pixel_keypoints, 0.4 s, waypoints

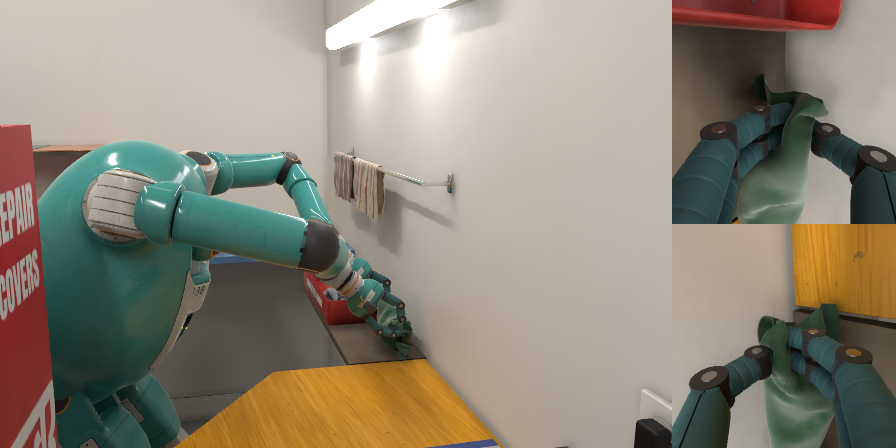R 147 238 1484, 72 64 25, -67 74 2, 0, tips 0 -8 146, 12 4 146, -12 7 146. L 116 210 1654, 62 74 25, 76 -64 2, 3, tips 0 19 144, 12 0 145, -12 -2 146. Base. Camera 1276, 0 -98 -18

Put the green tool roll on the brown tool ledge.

R521608500560652499555661499t500524486i500483491m500482491 L512574499542621499538628499t500497499i500501499m500503499 B500500500
